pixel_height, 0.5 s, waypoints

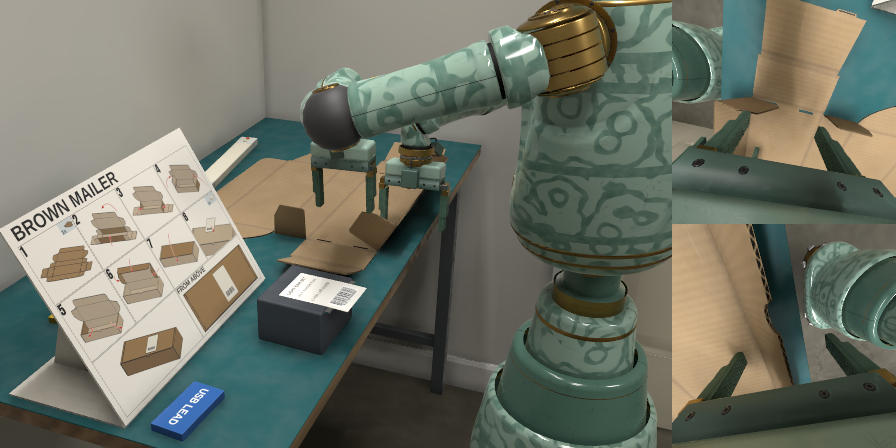R 157 670 1413, -2 99 -15, 93 -4 -36, 109. L 20 596 1335, 4 100 -2, -93 4 36, 90. Base. Camera 688, 0 43 90, 100 -1 0

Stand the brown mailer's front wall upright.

R413225007497500494501 L337205083501502504496 B500500500
